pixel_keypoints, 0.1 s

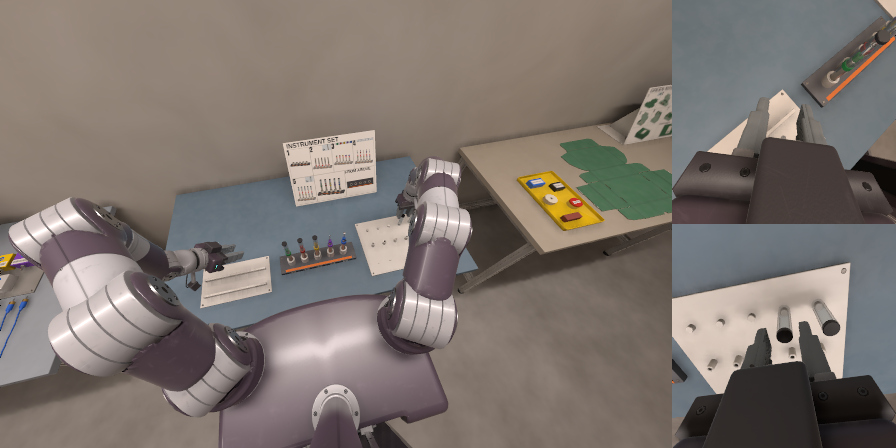R 296 -43 983, 0 55 84, 97 -19 13, 34. L -350 97 778, 41 -5 91, 80 50 -33, 34. Base. Camera 886, 0 -54 -84

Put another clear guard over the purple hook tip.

R572463523559491521571487520 L367550500 B500500500
